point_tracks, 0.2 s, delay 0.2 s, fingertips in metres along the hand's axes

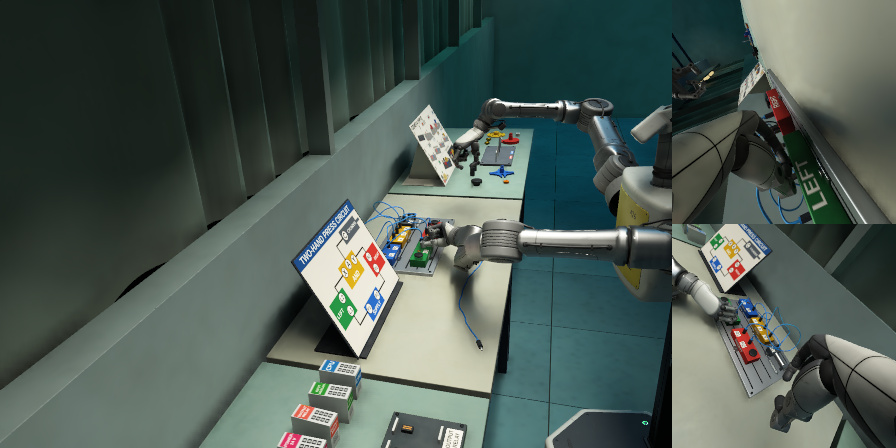R 488 -210 2114, 8 92 39, -98 15 -15, 12, tips 16 30 122, 18 71 124, 7 47 80, -11 43 72. L 294 60 1938, -86 21 46, -35 41 -84, 0, tips 18 -40 122, 20 -59 123, 7 -49 67, -11 -47 60. Base. Camera 899, -8 -91 -40
0: (465.8, 135.5, 2.067)
1: (469.4, 166.2, 2.116)
2: (461.3, 167.4, 2.111)
3 thumb: (0.016, 0.030, 0.122)
4 index: (0.018, 0.071, 0.124)
5 middle: (0.007, 0.047, 0.080)
6 ring: (-0.011, 0.043, 0.072)
10: (454.1, 233.2, 1.883)
11: (419.9, 241.7, 1.930)
12: (421.2, 239.1, 1.947)
13 thumb: (0.018, -0.040, 0.122)
14 index: (0.020, -0.059, 0.123)
15 middle: (0.007, -0.049, 0.067)
16 ring: (-0.011, -0.047, 0.060)
base: (0.000, 0.000, 0.000)

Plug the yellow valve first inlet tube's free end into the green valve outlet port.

0: (465.2, 135.7, 2.068)
1: (468.9, 166.4, 2.118)
2: (460.8, 167.6, 2.113)
3 thumb: (0.016, 0.030, 0.123)
4 index: (0.017, 0.070, 0.124)
6 ring: (-0.011, 0.043, 0.071)
10: (453.8, 233.5, 1.884)
11: (419.7, 242.1, 1.931)
12: (421.0, 239.6, 1.948)
13 thumb: (0.018, -0.038, 0.122)
14 index: (0.019, -0.060, 0.123)
